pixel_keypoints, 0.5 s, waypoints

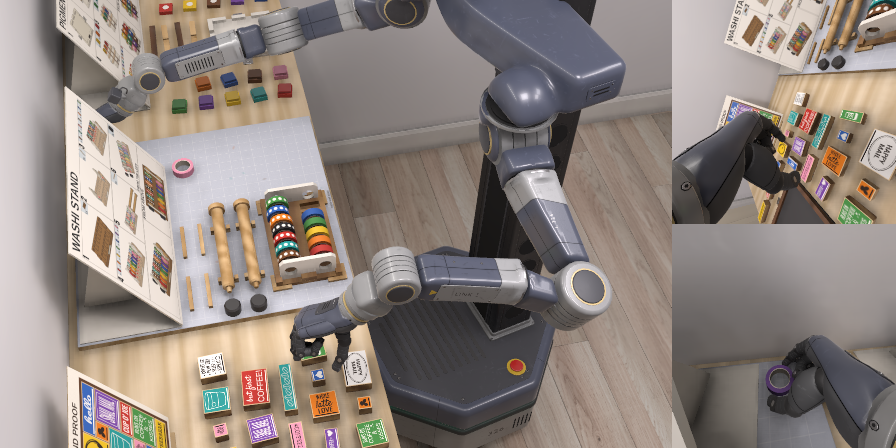R -531 -134 2012, -11 95 28, -97 -16 16, 33, tips 15 13 125, 15 78 126, 7 43 74, -10 41 66, -21 39 60. L -31 222 1529, -9 85 51, 95 22 -21, 34, tips 15 -13 124, 15 -80 126, 6 -44 74, -10 -40 66, -21 -39 60. Base. Camera 1476, -2 -64 -77

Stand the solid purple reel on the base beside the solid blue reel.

R259319497263402498250399497t499504500i500492500m500500500r500500499l500500500 L486611500497705500464692500t500500500i500499500m500500500r500500500l500500500 B500500500
